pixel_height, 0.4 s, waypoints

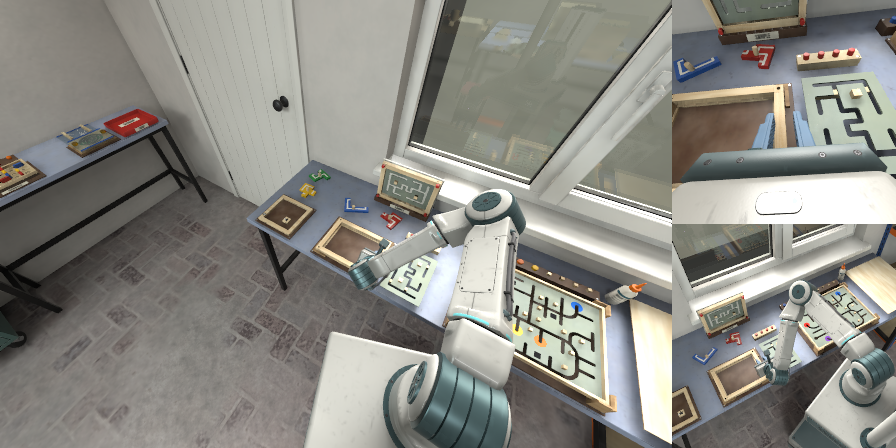R 171 775 485, 42 61 67, 84 1 -54, 26. Base. Camera 826, 0 78 63, 100 0 0

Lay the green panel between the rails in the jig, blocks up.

R419263066499500500500 B500500500
